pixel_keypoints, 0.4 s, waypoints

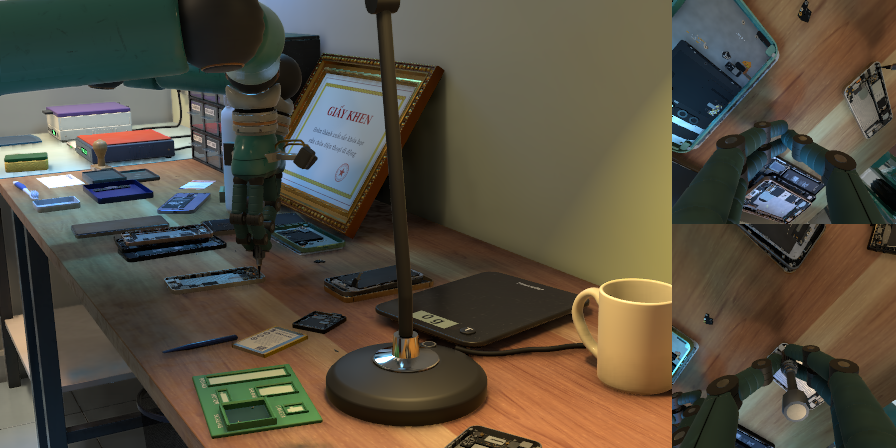R -103 20 1270, 3 97 25, -34 24 -91, 3, tips 0 -9 145, 12 9 146, -12 13 145. L -129 5 1426, -17 99 1, -34 -5 -94, 0, tips 0 6 145, 12 -4 146, -12 -3 146. Base. Camera 391, -2 -97 -25

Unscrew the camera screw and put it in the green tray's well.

R420394500428520498422526502t500521489i500489495m500478490 L429389500t500498499i500502499m500502500 B500500500
